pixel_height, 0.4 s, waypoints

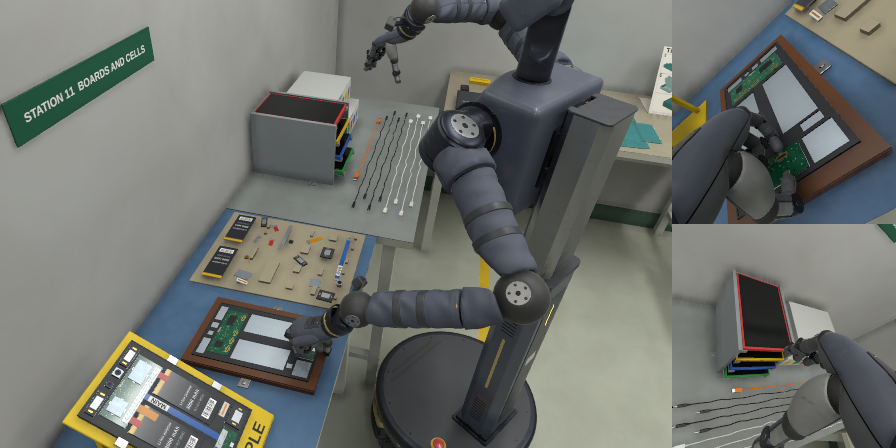R 156 529 1401, 0 100 0, -67 0 74, 96, tips 15 -12 123, 21 106 124, 4 106 125, -13 107 122, -28 104 102. L -21 940 745, -1 100 2, 96 2 -28, 18, tips 17 -24 107, 17 -68 108, 6 -45 62, -10 -42 56, -22 -42 51. Base. Camera 957, 3 61 79, 100 -5 0

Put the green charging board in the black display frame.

R381072428 L307349017500500500503t500503500i499498500m500501501r500500500l501501501 B500500500
